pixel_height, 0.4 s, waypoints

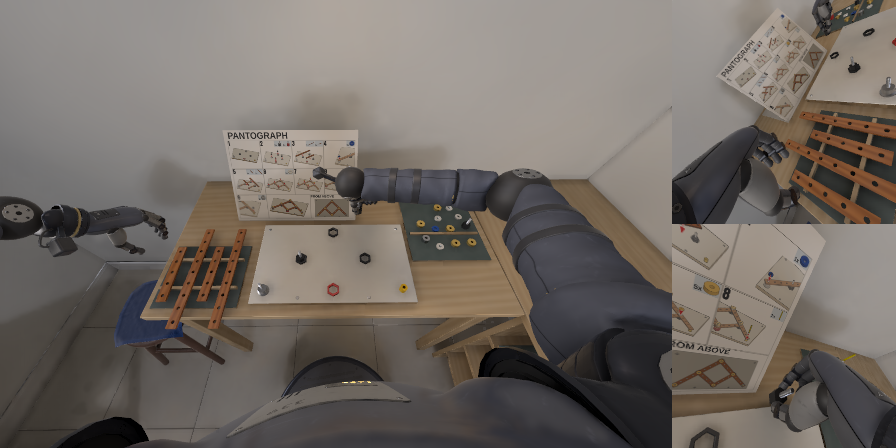R 73 541 478, 0 100 1, 50 -1 87, 8, tips 15 31 124, 15 61 125, 7 45 63, -10 42 56, -22 42 51. L -476 487 312, 0 100 0, -56 0 -83, 42, tips 15 -18 124, 21 -75 125, 4 -75 125, -12 -76 122, -28 -78 109. Base. Head -9 53. Camera 641, 0 80 61, 100 0 0

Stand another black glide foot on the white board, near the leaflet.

R334218091499499500492t502520493i503480492m500499500r500500500l501499501 L150241154500500500499t500500500i500499500m500500500r500500500l500500500 B500500500
